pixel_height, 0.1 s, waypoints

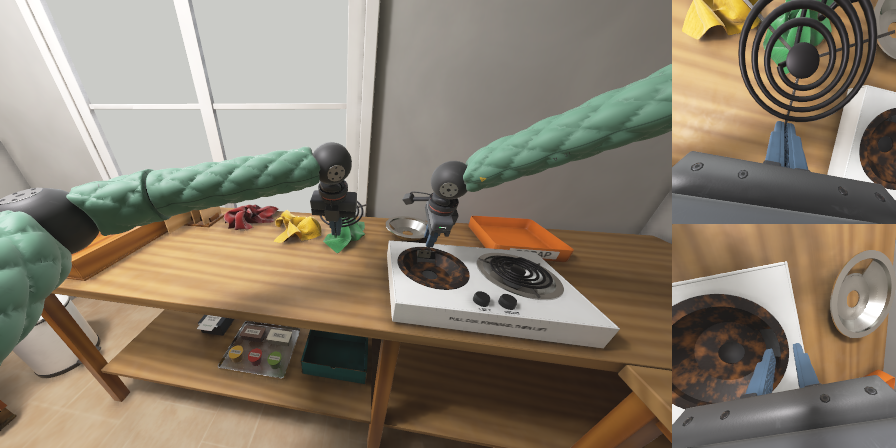R 279 348 576, 5 95 31, 15 -31 94, 26. L 0 304 551, 5 95 30, 99 0 -16, 2. Base. Camera 463, 0 46 89, 100 0 0

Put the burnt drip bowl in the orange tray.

R426245083499500500500 L335229159500500500498 B500500500
